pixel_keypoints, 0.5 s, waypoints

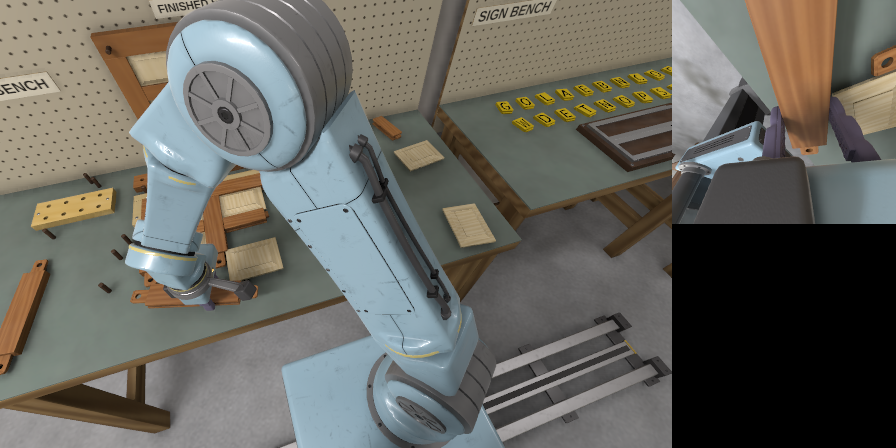R -237 147 608, 0 59 81, -5 -80 59, 41. Base. Camera 635, 0 -59 -80

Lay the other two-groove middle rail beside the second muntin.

R387501600394567595412539574 B500501500
